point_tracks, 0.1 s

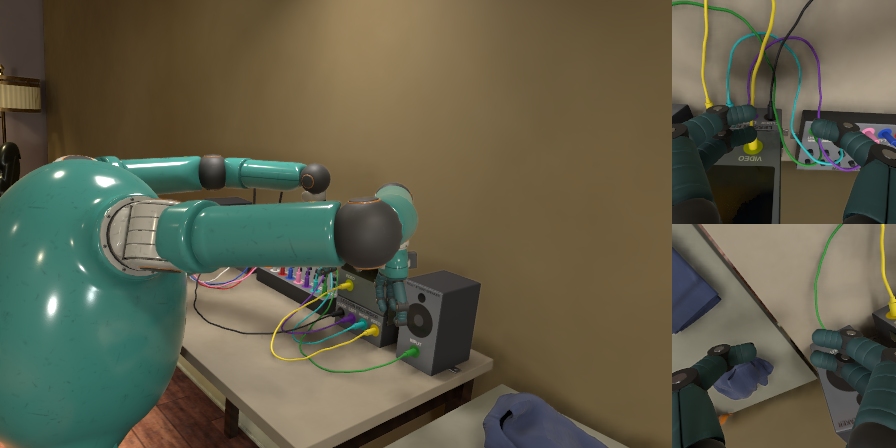R 113 186 1001, 2 97 23, -17 -22 96, 50, tips 0 -34 131, 12 33 132, -12 32 132. L -52 116 1267, -1 95 30, -66 -23 71, 49, tips 0 34 131, 12 -33 132, -12 -33 132. Base. Camera 554, 9 -97 -22
0: (392.1, 258.8, 0.973)
1: (397.1, 323.9, 0.967)
2: (387.2, 309.7, 1.034)
3: (0.000, -0.034, 0.131)
4: (0.012, 0.033, 0.132)
5: (-0.012, 0.032, 0.132)
10: (314.2, 223.7, 1.231)
11: (305.6, 265.1, 1.292)
12: (323.1, 273.4, 1.242)
13: (0.000, 0.034, 0.131)
14: (0.012, -0.033, 0.132)
15: (-0.012, -0.033, 0.132)
base: (0.000, 0.000, 0.000)

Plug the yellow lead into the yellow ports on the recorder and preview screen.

0: (392.0, 258.6, 0.973)
1: (397.1, 323.8, 0.967)
2: (387.2, 309.6, 1.034)
5: (-0.012, 0.033, 0.132)
10: (296.7, 219.4, 1.254)
11: (287.6, 260.2, 1.314)
12: (305.6, 268.1, 1.268)
14: (0.012, -0.034, 0.132)
15: (-0.012, -0.034, 0.132)
